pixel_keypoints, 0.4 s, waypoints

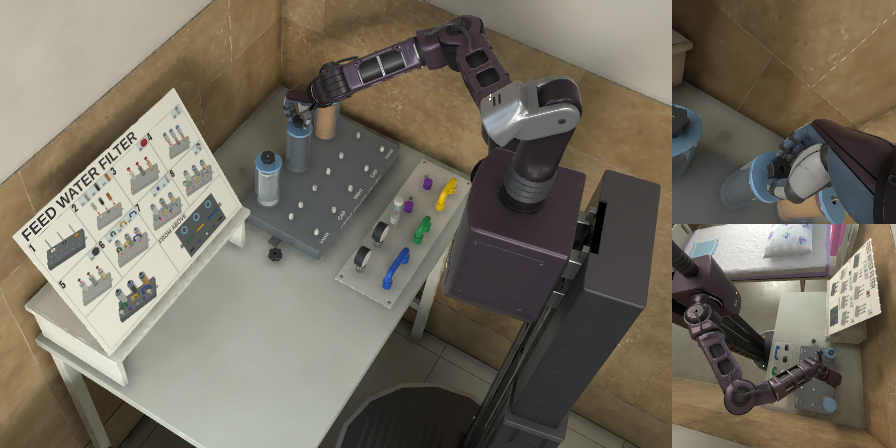R -84 -231 1788, -6 59 80, -69 -61 39, 23, tips 12 19 104, 20 55 105, 5 56 105, -9 36 47, -18 35 43. Base. Camera 1475, 7 -60 -80

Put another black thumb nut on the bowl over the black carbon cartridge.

R463286500472357497452333502t500487500i500517500m500517500r501499502l501499501 B500500500
